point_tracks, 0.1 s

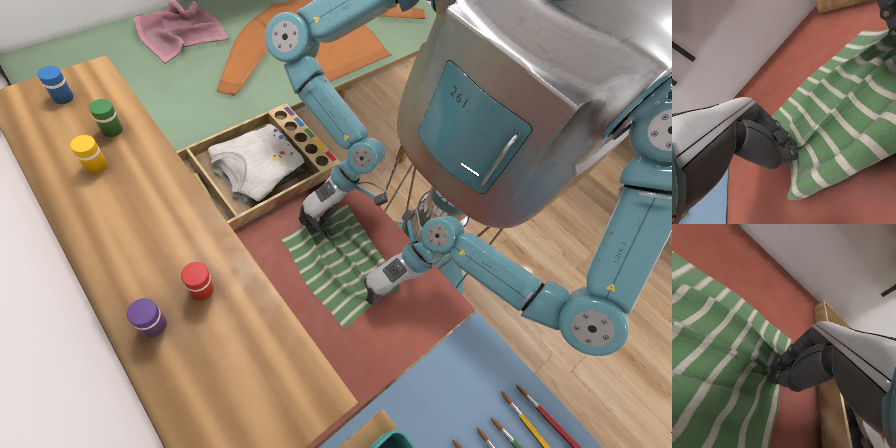R -46 2 991, -12 52 84, -89 31 -33, 0, tips 13 36 125, 22 48 125, 5 51 125. L 85 153 918, -14 52 84, 82 -43 39, 0, tips 16 -35 124, 21 -48 125, 3 -44 124. Base. Camera 866, 11 -51 -85
0: (320.5, 195.1, 0.889)
1: (319.6, 222.7, 0.994)
2: (312.0, 225.3, 0.987)
3: (0.013, 0.036, 0.125)
4: (0.022, 0.048, 0.125)
5: (0.005, 0.051, 0.125)
10: (386.1, 268.8, 0.817)
11: (376.6, 289.5, 0.922)
12: (369.7, 293.9, 0.914)
13: (0.016, -0.035, 0.124)
14: (0.021, -0.048, 0.125)
15: (0.003, -0.044, 0.124)
base: (0.000, 0.000, 0.000)

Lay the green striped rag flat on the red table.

0: (320.1, 195.6, 0.892)
1: (319.2, 222.9, 0.997)
2: (311.6, 225.5, 0.990)
3: (0.019, 0.068, 0.110)
4: (0.018, 0.030, 0.116)
5: (0.005, 0.040, 0.120)
10: (385.9, 269.6, 0.819)
11: (376.6, 290.2, 0.924)
12: (369.6, 294.6, 0.916)
13: (0.018, -0.065, 0.112)
14: (0.018, -0.028, 0.115)
15: (0.005, -0.038, 0.120)
